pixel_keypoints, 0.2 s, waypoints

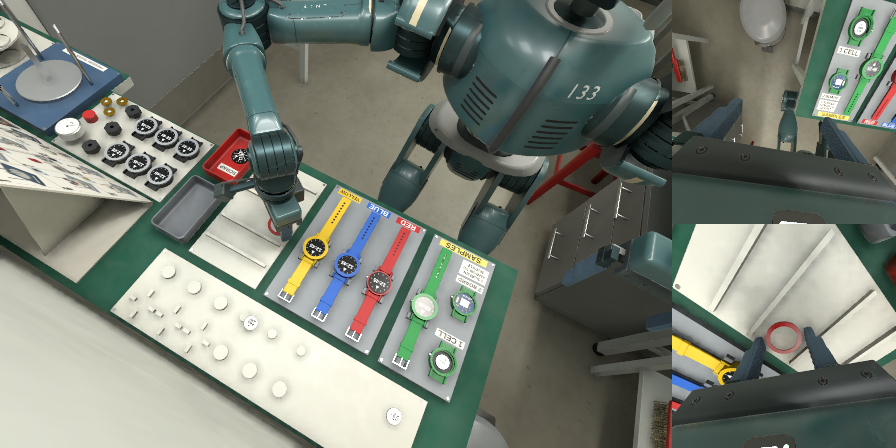R -111 -4 688, -9 46 89, -43 -82 38, 55. L 387 105 486, -9 46 88, -85 -49 17, 110. Base. Camera 622, 9 -46 -88

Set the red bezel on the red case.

R440447501450516504438476499 L857566500 B500500500
